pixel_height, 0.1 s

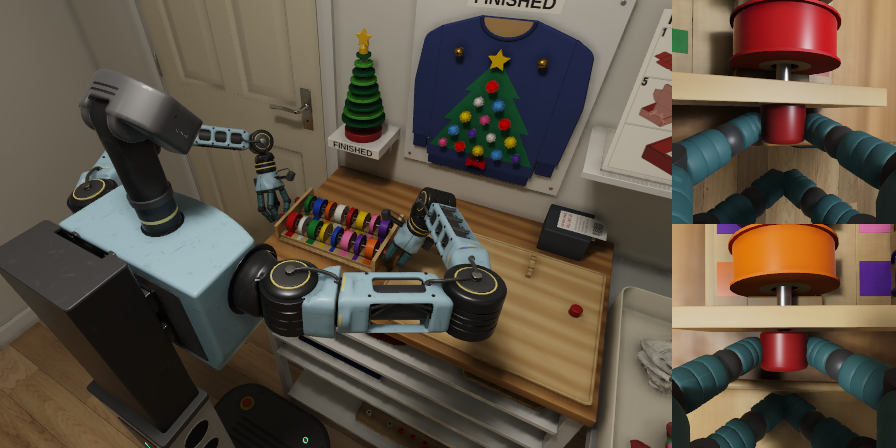R 122 764 723, -33 93 18, 47 0 88, 17, tips 19 -16 129, 19 17 130, -19 4 130, -19 -5 130. L -206 764 899, 15 85 -50, -43 -40 -81, 17, tips 19 16 130, 19 -17 131, -19 -5 130, -19 5 130. Base. Camera 802, -3 66 75, 100 4 0

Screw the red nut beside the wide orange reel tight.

R394256039500500500485t499524488i500463476m500466472r500535471 L275216038517500491485t500477489i500541472m500534472r500466472 B500500500
